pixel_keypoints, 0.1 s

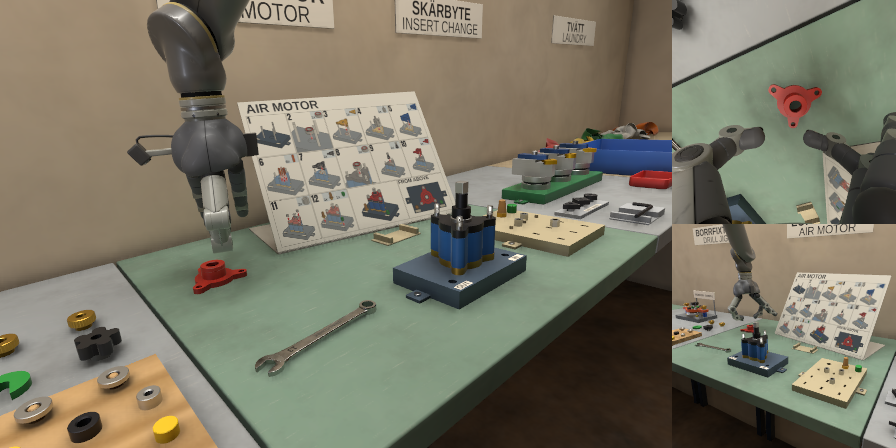R -165 24 601, 6 95 31, -24 -29 93, 47, tips 0 -36 158, 30 125 157, 0 34 160, -30 122 159. Base. Camera 250, -7 -96 -28

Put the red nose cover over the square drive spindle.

R365423527376551525378526529t500500500i500500500m500500500r500503497 B500500500
